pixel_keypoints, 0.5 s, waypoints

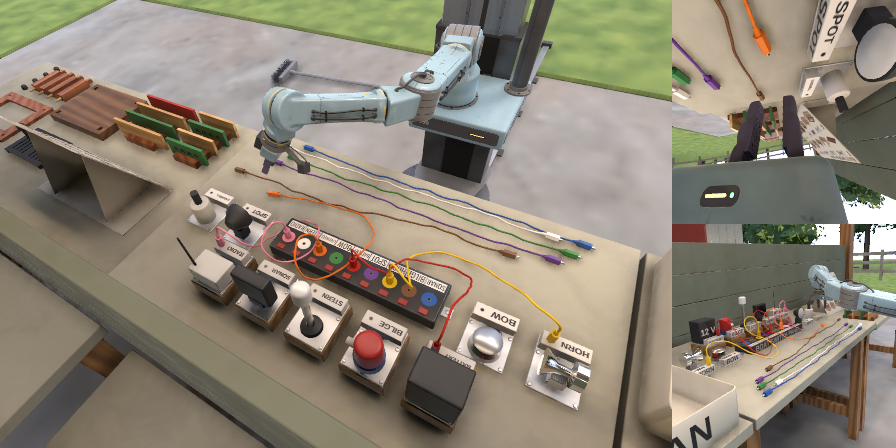R -175 -142 976, -35 54 76, -34 69 -64, 24. Camera 768, -9 -63 -77

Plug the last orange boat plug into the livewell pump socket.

R447410575439442570434459574
